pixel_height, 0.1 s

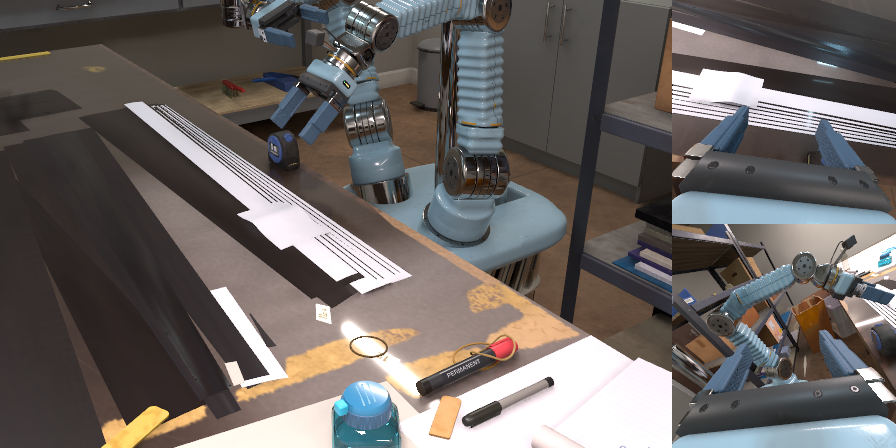R -66 316 1581, 73 7 -67, -66 31 -69, 94. L -79 416 1238, -62 68 -38, -53 -1 85, 94. Camera 528, -1 44 90, 100 2 0

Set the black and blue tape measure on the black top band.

R306027213500500500500 L297118109501500498500
